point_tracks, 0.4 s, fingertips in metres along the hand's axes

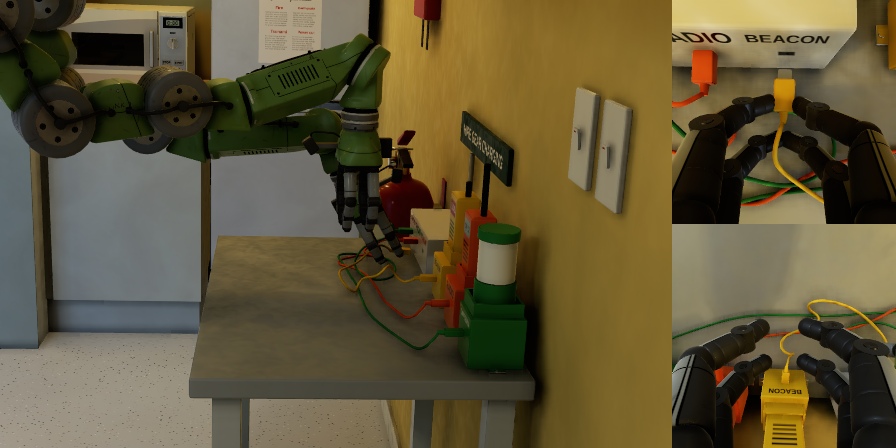R 33 -7 1635, -3 97 26, -15 -26 95, 24, tips 18 -20 147, 18 20 146, -18 20 146, -18 -20 147. L 96 52 1834, 46 85 25, 5 26 -96, 10, tips 18 13 145, 18 -14 146, -18 -5 145, -18 4 145. Base. Camera 552, 3 -97 -26
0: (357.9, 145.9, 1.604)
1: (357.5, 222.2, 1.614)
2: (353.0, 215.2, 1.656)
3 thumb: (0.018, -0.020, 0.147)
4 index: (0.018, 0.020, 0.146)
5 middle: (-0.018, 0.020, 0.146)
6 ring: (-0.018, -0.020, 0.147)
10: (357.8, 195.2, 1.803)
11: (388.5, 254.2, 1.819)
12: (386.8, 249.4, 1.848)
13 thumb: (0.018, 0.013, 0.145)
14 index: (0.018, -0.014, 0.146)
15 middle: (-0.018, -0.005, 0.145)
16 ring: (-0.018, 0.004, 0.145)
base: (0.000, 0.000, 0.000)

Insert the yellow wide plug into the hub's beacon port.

0: (358.1, 145.8, 1.604)
1: (357.8, 222.0, 1.614)
2: (353.2, 215.0, 1.656)
3 thumb: (0.019, -0.020, 0.146)
10: (359.3, 195.4, 1.803)
11: (389.7, 253.5, 1.824)
12: (388.5, 250.3, 1.843)
13 thumb: (0.018, -0.026, 0.116)
14 index: (0.018, 0.039, 0.099)
15 middle: (-0.018, 0.043, 0.097)
16 ring: (-0.018, -0.044, 0.096)
